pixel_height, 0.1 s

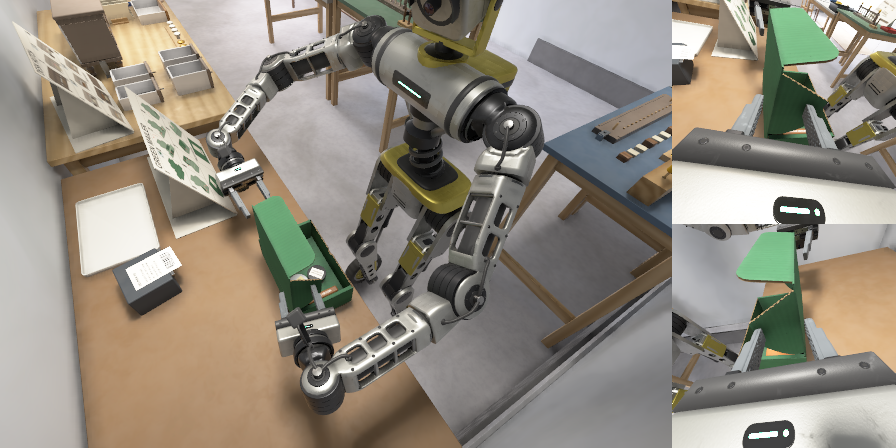R -177 625 540, 55 34 -76, -81 -1 -59, 56. L -59 626 301, -26 35 90, 96 2 27, 56. Base. Camera 806, 2 79 62, 100 -3 0

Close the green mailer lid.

R262214181500501500487 L294285181500499500487 B500500500
